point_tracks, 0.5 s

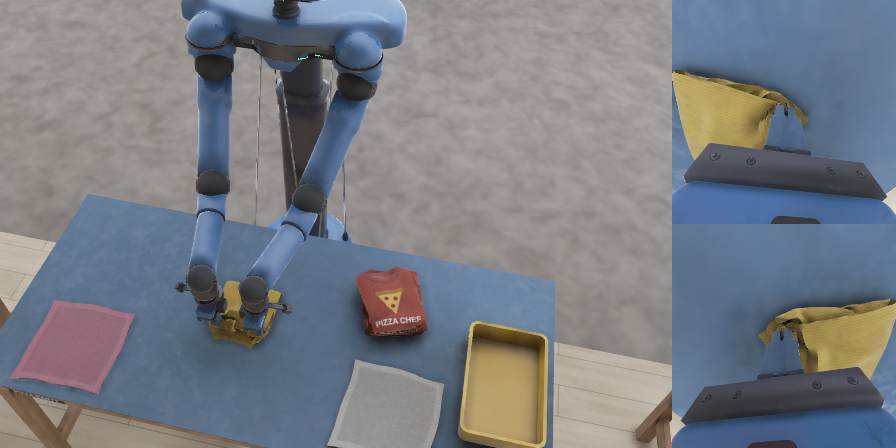R -350 281 1907, 3 61 79, 21 -78 59, 3. L -223 306 1890, -3 60 80, -21 78 -59, 3. Base. Camera 1691, 1 -64 -77
0: (207.4, 298.0, 1.813)
1: (213.8, 322.7, 1.901)
2: (216.2, 316.0, 1.914)
10: (255.1, 308.4, 1.793)
11: (256.7, 332.2, 1.883)
12: (258.9, 325.3, 1.896)
base: (0.000, 0.000, 0.000)

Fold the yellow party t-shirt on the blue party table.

0: (206.1, 300.8, 1.808)
1: (213.0, 324.8, 1.898)
2: (215.1, 318.7, 1.910)
10: (254.3, 311.0, 1.790)
11: (256.1, 334.3, 1.881)
12: (258.1, 328.2, 1.893)
